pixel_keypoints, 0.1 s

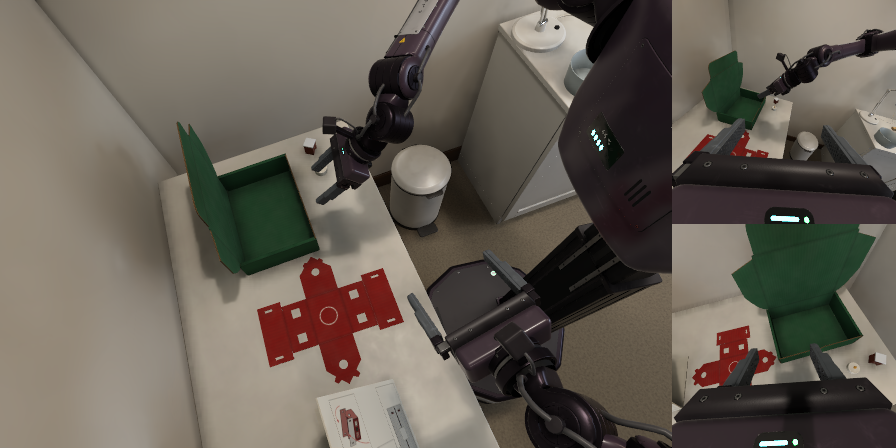R -33 -87 839, -62 44 65, -14 -88 46, 73. L 162 80 545, -34 -58 74, 87 -50 0, 110. Base. Camera 994, -9 -43 -90

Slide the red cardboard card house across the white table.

R527427522494497522488446517 L673692500656549500575620500 B500500500
